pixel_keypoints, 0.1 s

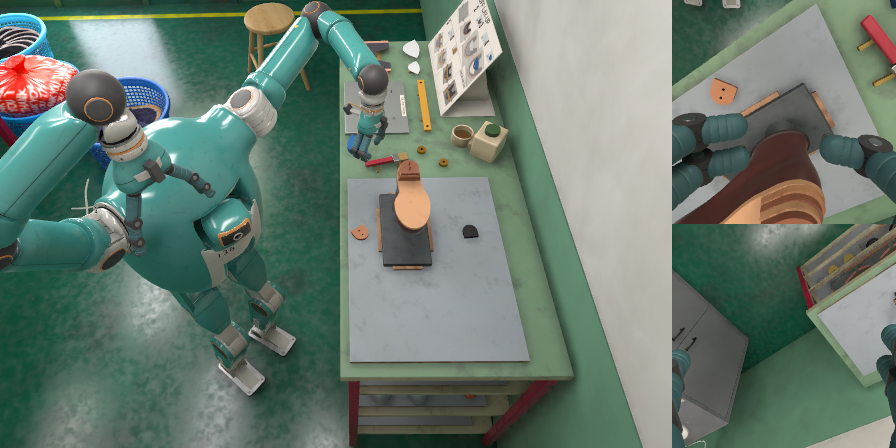R -271 -12 820, 19 66 73, 57 -68 46, 126, tips 0 -75 146, 12 74 147, -12 74 147. L 96 -201 1354, 3 59 80, 57 -67 47, 43, tips 0 31 129, 12 -30 130, -12 -29 130. Base. Camera 1225, -2 -58 -81

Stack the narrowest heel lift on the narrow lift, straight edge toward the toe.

R303408500 L530361503539401501518419504t500500500i500500500m500500500 B500500500
